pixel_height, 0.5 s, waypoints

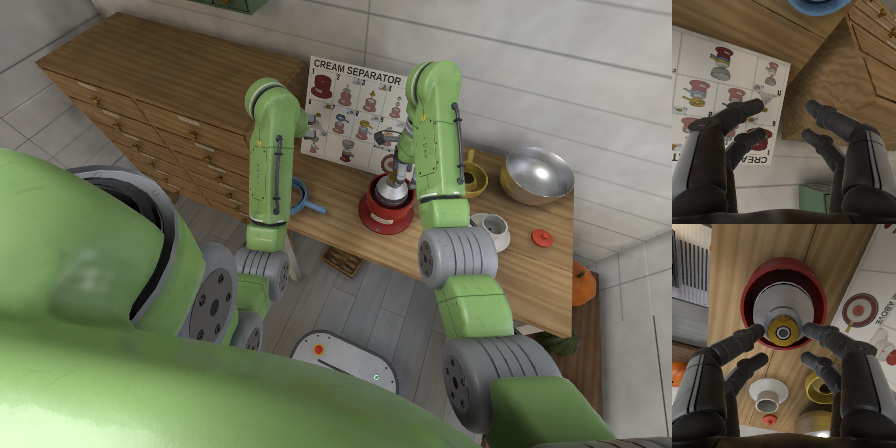R 175 563 453, 0 100 0, 7 0 100, 39, tips 18 -28 147, 18 27 147, -18 27 146, -18 -27 146. L -111 516 572, 0 77 64, -100 0 0, 43, tips 18 29 146, 18 -29 146, -18 -29 147, -18 29 146. Base. Camera 738, 0 88 48, 100 0 0

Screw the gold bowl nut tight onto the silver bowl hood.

R398170176500372500499t500500500i500500500m500500500r500499500 L294128223500500500499t500500500i500500500m500501500r500500500 B500500500
